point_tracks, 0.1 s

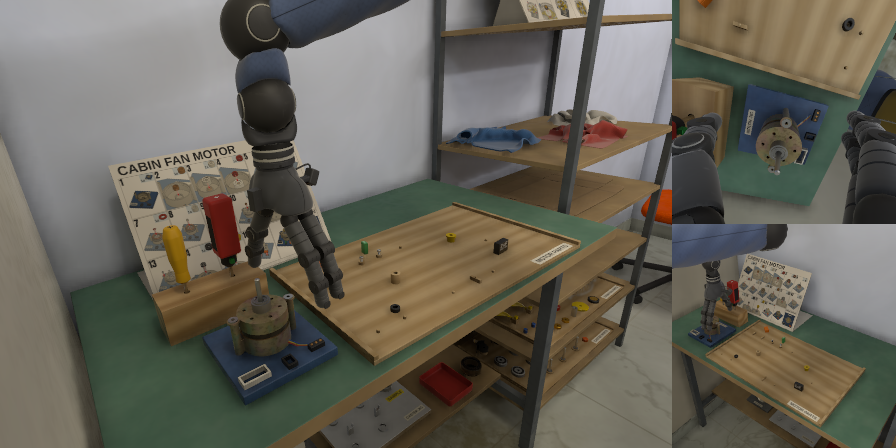R -76 78 659, 7 92 39, 73 22 -65, 152, tips 0 -92 176, 15 91 178, -15 91 178. Base. Camera 445, -7 -92 -39
0: (278.6, 201.5, 0.612)
1: (255.1, 257.1, 0.714)
2: (326.0, 288.6, 0.603)
3: (0.000, -0.092, 0.176)
4: (0.015, 0.091, 0.178)
5: (-0.015, 0.091, 0.178)
base: (0.000, 0.000, 0.000)

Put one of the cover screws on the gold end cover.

0: (279.7, 196.5, 0.616)
1: (259.6, 254.1, 0.713)
2: (322.8, 281.7, 0.610)
3: (0.000, -0.079, 0.176)
4: (0.015, 0.078, 0.178)
5: (-0.015, 0.078, 0.178)
